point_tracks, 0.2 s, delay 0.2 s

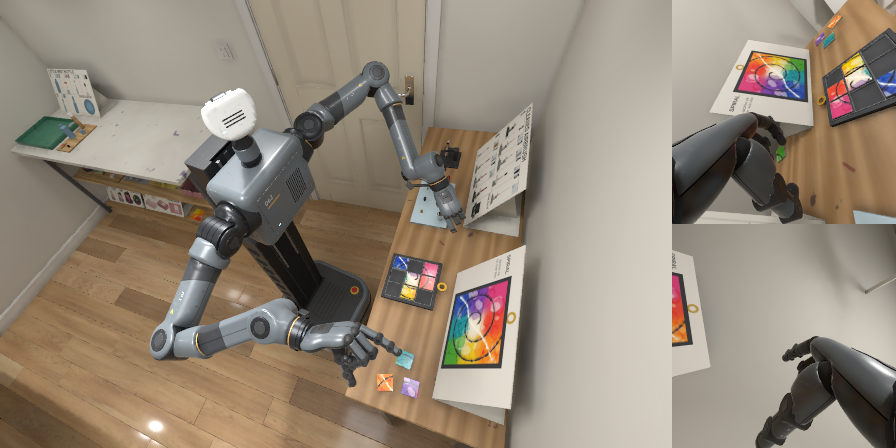R 68 273 622, 67 74 -6, 64 -62 -44, 71, tips 17 -13 122, 29 105 123, 6 44 75, -13 40 67. L 404 -11 1133, 51 50 70, -17 -74 65, 36, tips 17 -10 114, 27 -82 115, 6 -44 75, -13 -41 66. Base. Camera 1120, -19 -56 -81
0: (328.5, 318.8, 0.629)
1: (354.8, 376.5, 0.642)
2: (387.9, 355.9, 0.602)
3: (0.017, -0.013, 0.122)
4: (0.029, 0.105, 0.123)
5: (0.006, 0.044, 0.075)
6: (-0.013, 0.040, 0.067)
10: (442.0, 200.8, 1.049)
11: (448.4, 213.8, 1.151)
12: (454.8, 225.7, 1.115)
13: (0.017, -0.010, 0.114)
14: (0.027, -0.082, 0.115)
15: (0.006, -0.044, 0.075)
16: (-0.013, -0.041, 0.066)
base: (0.000, 0.000, 0.000)

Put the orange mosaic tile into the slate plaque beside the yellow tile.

0: (341.3, 333.7, 0.668)
1: (354.5, 369.0, 0.738)
2: (389.7, 364.8, 0.691)
5: (0.006, 0.044, 0.076)
6: (-0.013, 0.040, 0.066)
10: (442.0, 200.7, 1.049)
11: (448.3, 213.8, 1.151)
12: (454.8, 225.7, 1.115)
13: (0.017, -0.011, 0.113)
14: (0.027, -0.082, 0.114)
15: (0.006, -0.044, 0.074)
